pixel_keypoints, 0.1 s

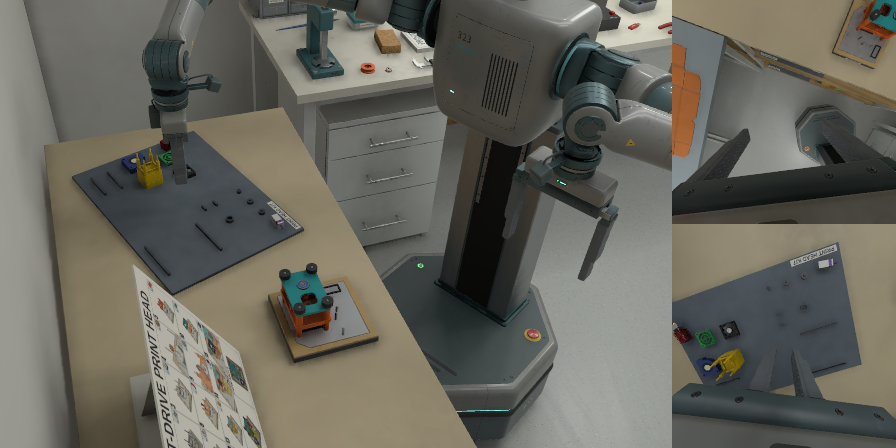R -322 -106 1505, -4 76 65, 22 64 -73, 28. L 341 42 1178, -4 75 66, -74 -46 49, 128. Base. Camera 1043, 4 -75 -66

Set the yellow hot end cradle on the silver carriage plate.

R316323533319386530327404534 L726451500669505500749571500 B500500500
